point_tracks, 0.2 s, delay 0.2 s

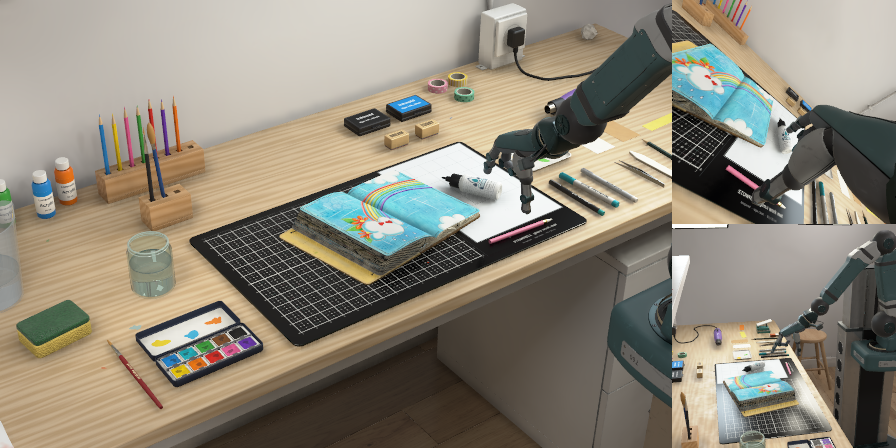R 287 -61 1874, -5 76 65, -48 -59 65, 66, tips 16 -7 124, 15 105 124, 6 43 74. Camera 1832, -2 -84 -55
0: (518.1, 127.7, 1.796)
1: (522.0, 201.1, 1.845)
2: (491.9, 172.0, 1.902)
3: (0.016, -0.007, 0.124)
4: (0.015, 0.105, 0.124)
5: (0.006, 0.043, 0.074)

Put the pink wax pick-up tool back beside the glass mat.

0: (522.0, 125.0, 1.785)
1: (521.6, 197.5, 1.843)
2: (490.8, 162.6, 1.896)
3: (0.015, -0.012, 0.123)
4: (0.015, 0.106, 0.124)
